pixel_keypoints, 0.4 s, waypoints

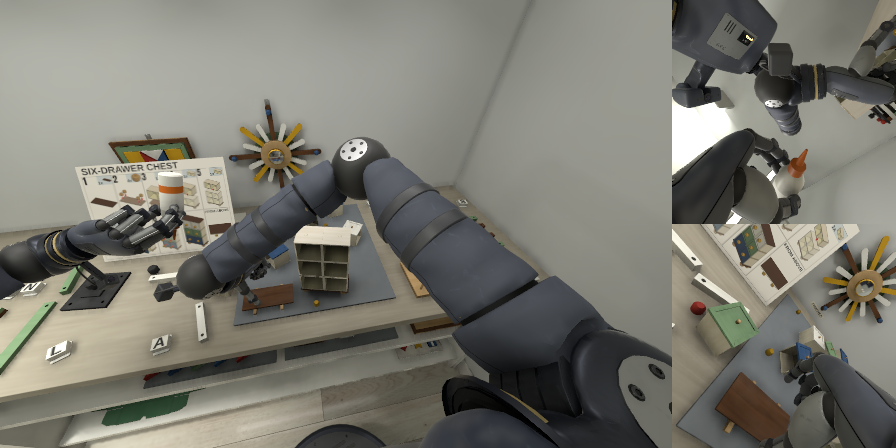R -202 157 578, 26 69 68, -18 -65 74, 52, tips 15 1 125, 15 92 125, 6 44 74, -10 40 66, -21 39 59. L -311 -26 420, 58 -68 45, -78 -32 53, 29, tips 15 -24 124, 23 -68 125, 6 -69 125, -10 -43 56, -22 -42 51. Base. Head -26 42. Camera 581, 0 -75 -66

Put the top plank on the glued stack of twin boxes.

R409569577431621574433590559t500500500m500500500r500500500l500500499 L267549500331475491338482510t501479494i500511497m499510497r500500500l501500501
